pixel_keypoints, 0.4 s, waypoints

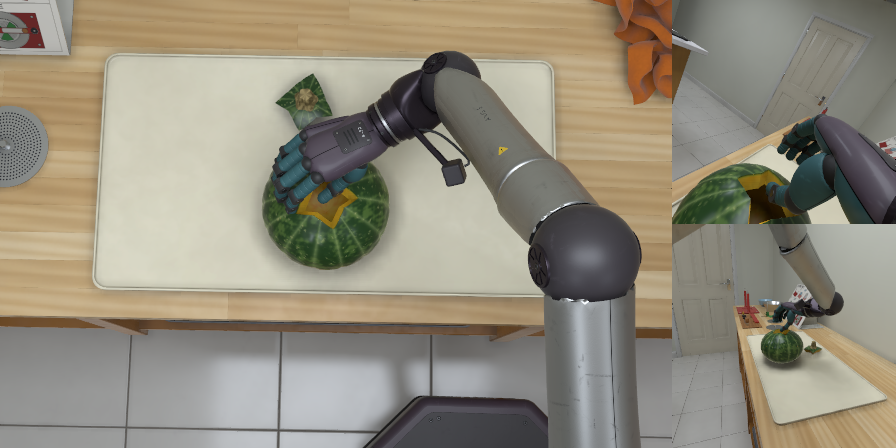R -36 -32 1297, -42 50 75, -80 18 -57, 37, tips 15 21 124, 21 73 125, 4 73 126, -12 73 121, -28 75 110. Base. Camera 1425, 0 -17 -99

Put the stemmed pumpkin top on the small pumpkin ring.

R521332473496408476459404482t500500500i500501500m500501500r500500500l500500500 B500500500
